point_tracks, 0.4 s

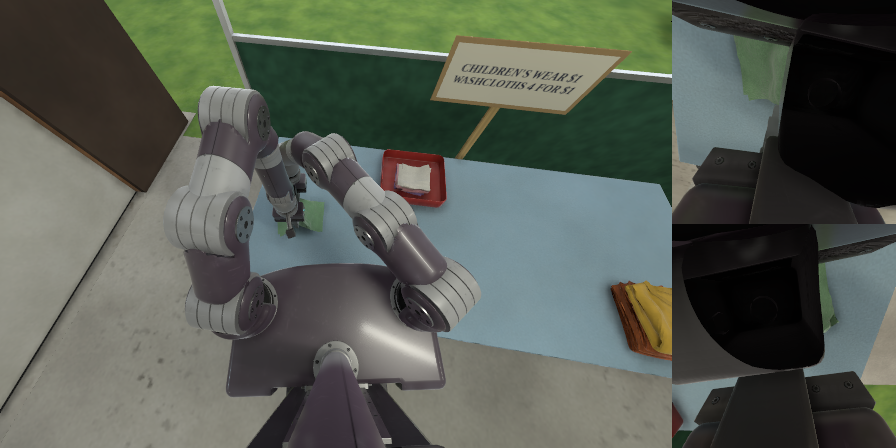R -150 -87 876, 0 54 84, -100 3 -1, 2. L -150 -1 835, 0 38 92, 100 -2 1, 7. Base. Camera 836, 0 -42 -91
0: (290.0, 177.5, 0.775)
1: (298.2, 199.9, 0.876)
2: (292.4, 200.0, 0.876)
10: (286.8, 208.0, 0.724)
11: (297.0, 222.7, 0.835)
12: (289.4, 222.8, 0.835)
base: (0.000, 0.000, 0.000)

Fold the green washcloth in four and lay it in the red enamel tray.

0: (291.5, 168.9, 0.743)
1: (299.1, 193.2, 0.844)
2: (293.6, 192.8, 0.845)
10: (284.7, 199.9, 0.695)
11: (295.7, 216.6, 0.805)
12: (288.1, 215.9, 0.806)
